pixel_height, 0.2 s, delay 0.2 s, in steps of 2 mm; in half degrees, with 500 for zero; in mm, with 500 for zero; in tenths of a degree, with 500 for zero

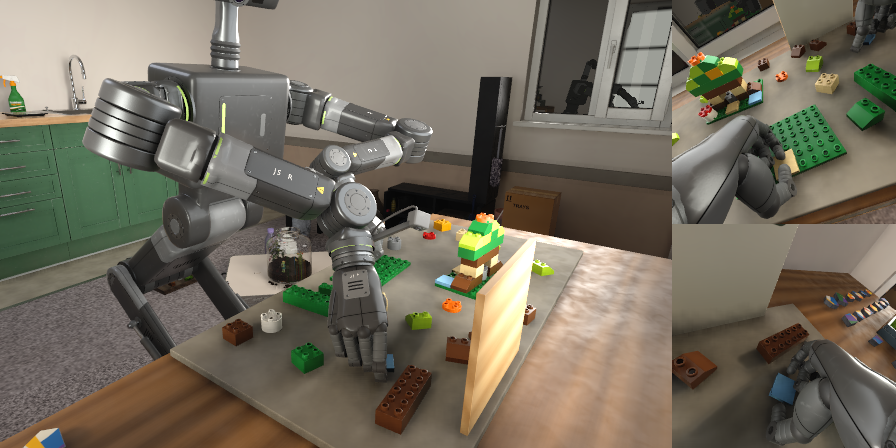R 66 368 504, 21 98 -2, -7 0 -100, 27, tips 16 18 107, 16 76 108, 6 44 74, -10 40 66, -21 39 60. L 48 359 824, -11 98 -19, -85 1 52, 0, tips 18 -36 104, 19 -58 106, 6 -43 74, -10 -40 66, -21 -39 60. Base. Camera 1117, 0 31 95, 100 -1 0

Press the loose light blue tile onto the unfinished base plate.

R381367374500500500501t500499500i499500501m500500500r500500500l500500500 L357268376501500500510t498507506i498493505m500500500r500500500l500500499 B500500500
